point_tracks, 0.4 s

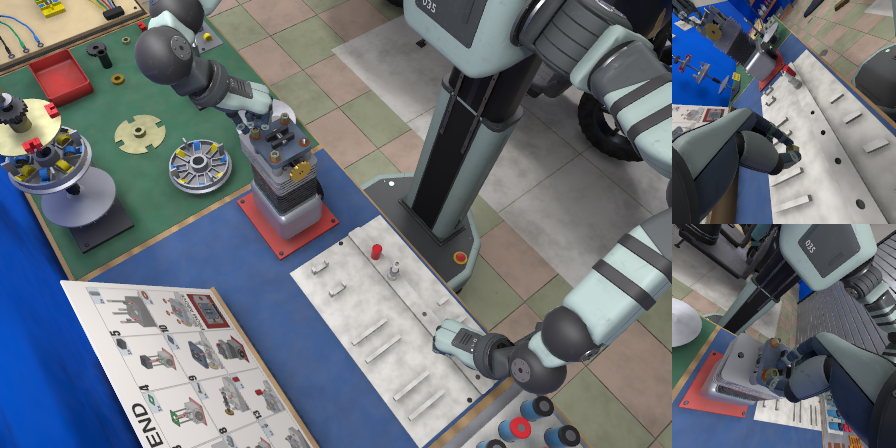R -133 -160 780, -3 48 88, 96 -22 15, 8, tips 12 25 104, 13 53 105, 6 37 54, -8 33 49. L 192 210 816, -4 48 88, 78 56 -27, 3, tips 13 -28 104, 13 -49 105, 6 -38 53, -9 -36 47. Base. Camera 880, 4 -48 -88
0: (243.4, 69.2, 0.675)
1: (245.0, 126.8, 0.778)
2: (262.0, 123.7, 0.782)
3: (0.012, 0.025, 0.104)
4: (0.013, 0.053, 0.105)
5: (0.006, 0.037, 0.054)
6: (-0.008, 0.033, 0.049)
10: (466.6, 325.3, 0.711)
11: (452.6, 350.1, 0.813)
12: (441.4, 341.7, 0.819)
13: (0.013, -0.028, 0.104)
14: (0.013, -0.049, 0.105)
15: (0.006, -0.038, 0.053)
16: (-0.009, -0.036, 0.047)
base: (0.000, 0.000, 0.000)

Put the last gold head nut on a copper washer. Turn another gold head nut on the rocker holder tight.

0: (245.2, 72.1, 0.679)
1: (248.0, 132.3, 0.779)
2: (261.4, 122.4, 0.790)
3: (0.013, 0.023, 0.105)
4: (0.012, 0.055, 0.105)
5: (0.006, 0.036, 0.061)
6: (-0.008, 0.033, 0.054)
10: (461.2, 313.7, 0.700)
11: (447.6, 338.2, 0.804)
12: (436.2, 333.9, 0.807)
13: (0.014, -0.040, 0.100)
14: (0.015, -0.038, 0.101)
